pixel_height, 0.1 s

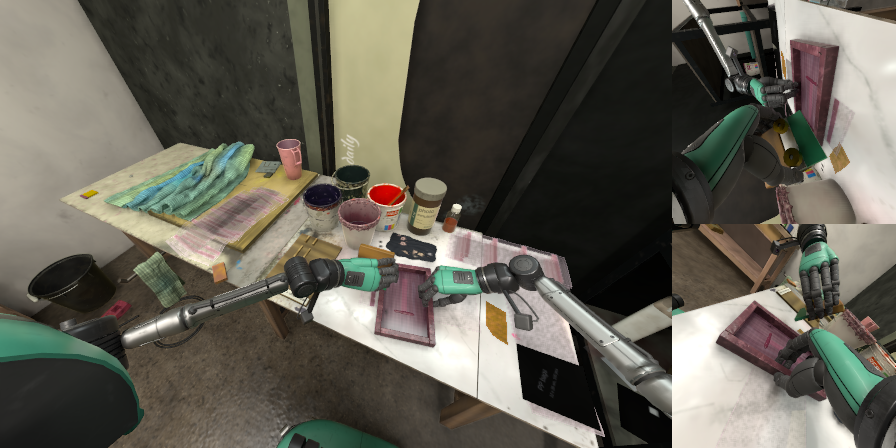R 227 574 297, -25 97 7, -94 -26 24, 9, tips 15 35 124, 24 58 125, 6 59 125, -10 40 63, -21 40 57. L 75 499 354, 35 53 77, -91 0 42, 83, tips 16 0 124, 21 -98 125, 4 -98 125, -12 -97 122, -27 -91 108. Base. Camera 595, -3 69 72, 100 4 0

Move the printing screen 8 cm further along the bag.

R430301023500500500491t502519493i498489496m499491496r500500498l501500498 L371267096500500500485t500455493i499534499m501509500r500507501l499498499 B500500500
